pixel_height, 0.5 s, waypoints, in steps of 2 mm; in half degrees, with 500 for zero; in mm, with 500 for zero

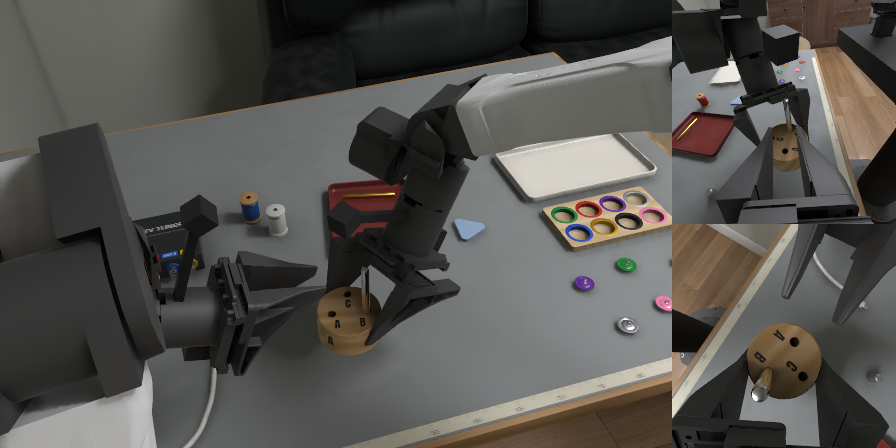R -14 532 438, -40 85 -34, -65 0 76, 69. L -51 454 421, 88 35 31, 32 2 -95, 26. Camera 1385, -4 67 74, 100 5 0

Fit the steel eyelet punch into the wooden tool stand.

R349315427500500500490 L348281459491512520500
